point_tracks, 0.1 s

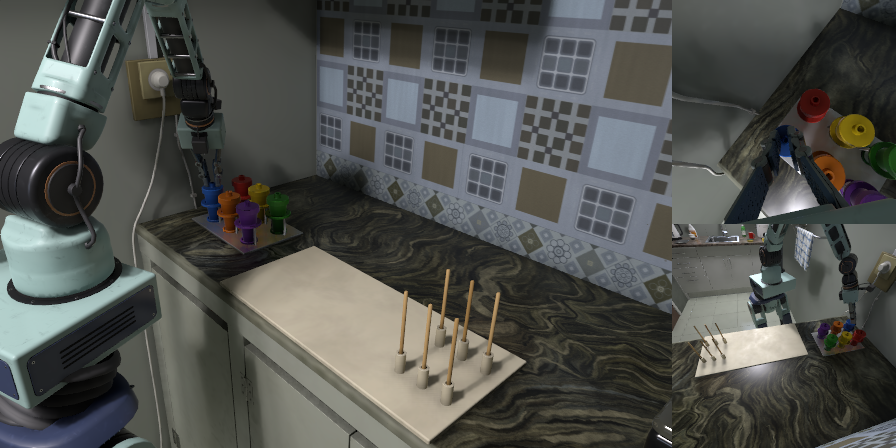R -306 -114 1296, -4 63 78, 100 0 5, 14. Base. Camera 560, 2 -91 -42
0: (203.4, 140.5, 1.203)
1: (204.0, 176.9, 1.295)
2: (217.8, 176.9, 1.297)
base: (0.000, 0.000, 0.000)

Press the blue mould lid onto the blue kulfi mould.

0: (204.1, 146.0, 1.208)
1: (205.2, 182.5, 1.299)
2: (217.2, 182.6, 1.301)
